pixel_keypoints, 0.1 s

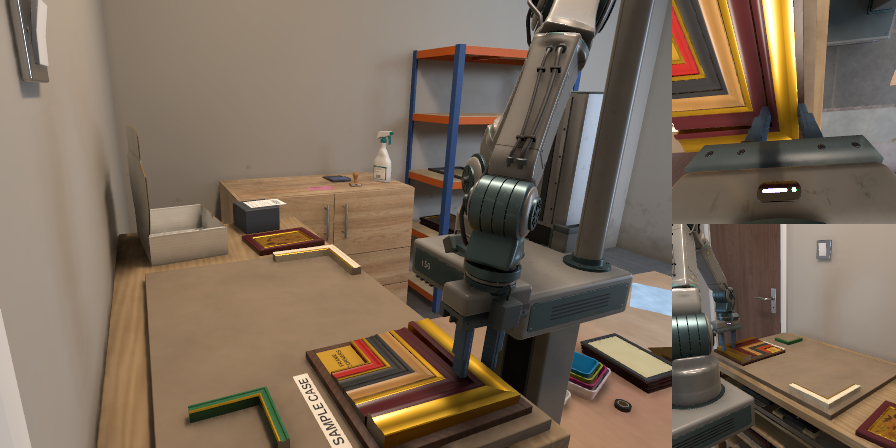R 192 191 601, -5 95 31, 91 -8 40, 39. Base. Camera 404, 2 -96 -28

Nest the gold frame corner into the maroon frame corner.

R647587505621711505648699498 B500500500
